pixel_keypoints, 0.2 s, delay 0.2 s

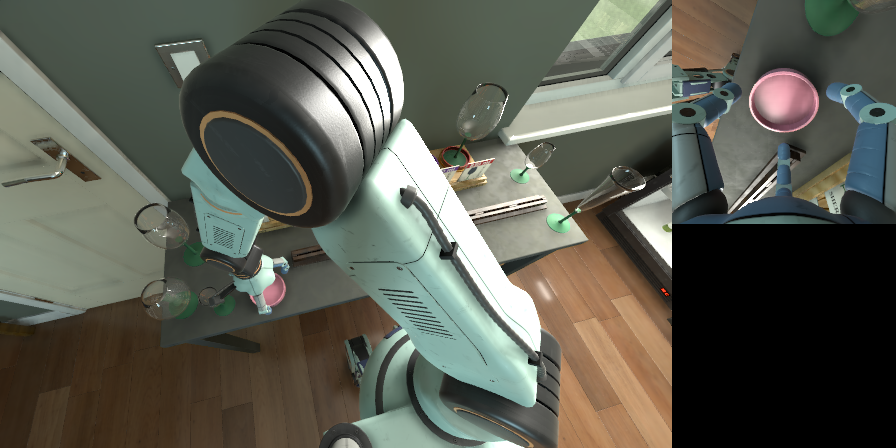R -179 156 680, 0 48 88, -24 -85 46, 105, tips 0 -60 147, 52 30 147, -52 30 147. Base. Head -14 62. Camera 717, 0 -47 -88

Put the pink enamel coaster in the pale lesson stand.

R417572530432628529428562522t500500499i500500500m500500500 B500500500 E501500
